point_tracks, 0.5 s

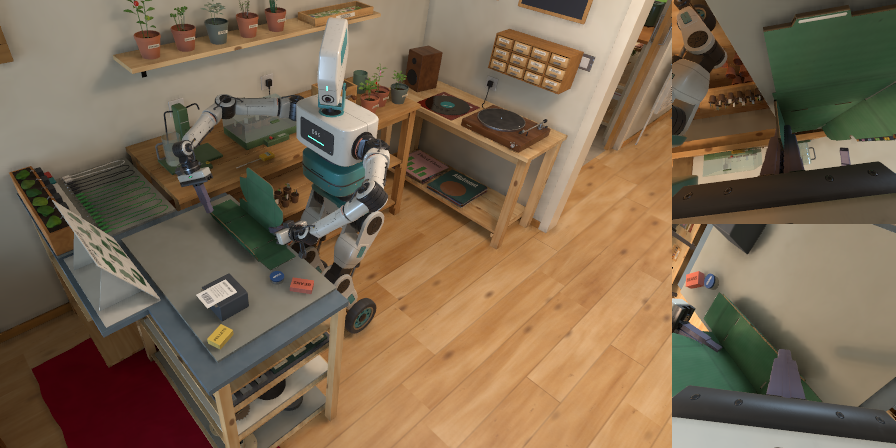R -510 -59 1920, 30 89 36, -90 13 42, 0. L -256 21 1945, -61 -7 79, -75 39 -54, 3. Base. Camera 1307, 5 -77 -63
0: (196.3, 181.1, 1.878)
1: (210.2, 208.1, 1.916)
2: (206.3, 208.8, 1.925)
10: (287.7, 230.8, 1.850)
11: (269.8, 229.3, 1.939)
12: (274.4, 227.2, 1.951)
base: (0.000, 0.000, 0.000)

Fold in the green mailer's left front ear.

0: (190.4, 188.4, 1.959)
1: (203.4, 214.9, 1.968)
2: (201.7, 215.5, 1.984)
10: (287.6, 231.3, 1.851)
11: (270.0, 229.6, 1.940)
12: (274.0, 227.7, 1.951)
